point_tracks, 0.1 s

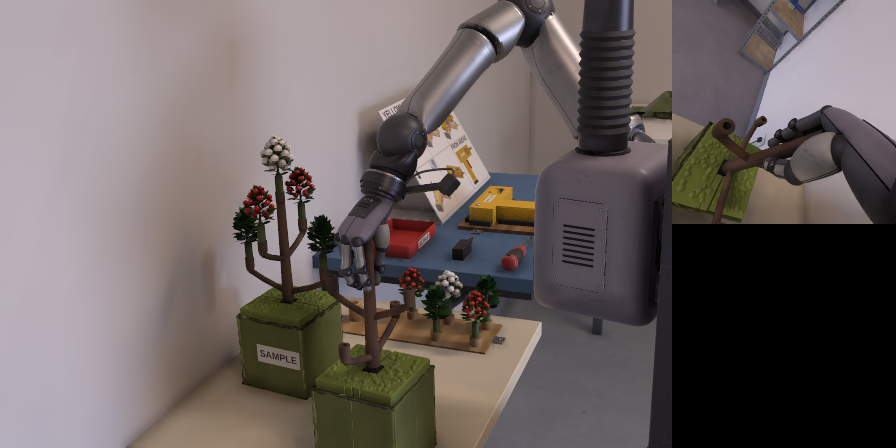R 44 78 1136, 8 95 30, -72 27 -64, 10, tips 12 26 104, 21 48 106, 5 49 105, -8 36 47. Base. Camera 705, -6 -95 -31
0: (361.1, 195.5, 1.100)
1: (375.0, 276.8, 1.145)
2: (359.7, 283.5, 1.127)
3: (0.012, 0.026, 0.104)
4: (0.021, 0.048, 0.106)
5: (0.005, 0.049, 0.105)
6: (-0.008, 0.036, 0.047)
base: (0.000, 0.000, 0.000)

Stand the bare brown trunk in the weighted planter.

0: (361.2, 196.4, 1.100)
1: (376.1, 277.2, 1.147)
2: (358.8, 284.9, 1.125)
3: (0.012, 0.024, 0.104)
4: (0.020, 0.051, 0.106)
5: (0.005, 0.051, 0.105)
6: (-0.008, 0.035, 0.047)
